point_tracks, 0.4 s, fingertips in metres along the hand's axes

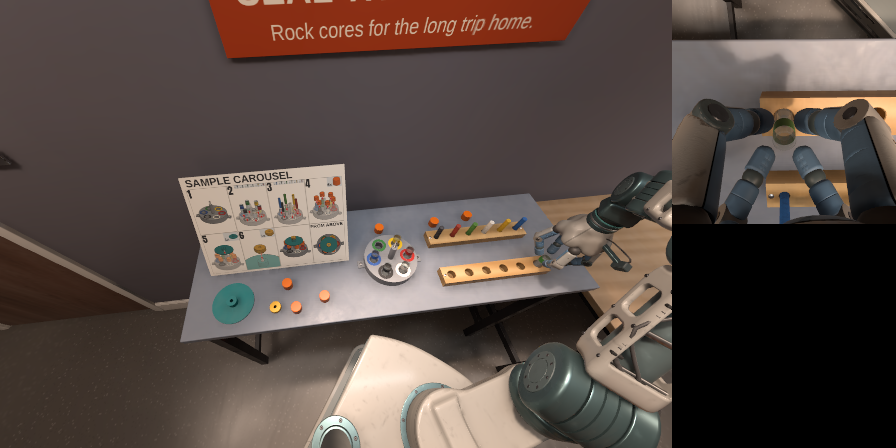R 608 90 709, -1 57 82, -78 -51 35, 32, tips 0 -26 158, 26 0 158, 0 25 157, -26 0 158. Base. Head 31 55. Camera 714, 0 -57 -82
0: (585.1, 232.0, 0.610)
1: (560.0, 260.2, 0.700)
2: (540.1, 249.9, 0.718)
3 thumb: (0.000, -0.026, 0.158)
4 index: (0.026, 0.000, 0.158)
5 middle: (0.000, 0.025, 0.157)
6 ring: (-0.026, 0.000, 0.158)
base: (0.000, 0.000, 0.000)
head: (0.537, 0.963)

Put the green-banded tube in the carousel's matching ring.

0: (581.7, 233.2, 0.617)
1: (557.7, 261.0, 0.706)
2: (537.9, 250.8, 0.724)
4 index: (0.025, 0.000, 0.158)
6 ring: (-0.027, 0.000, 0.158)
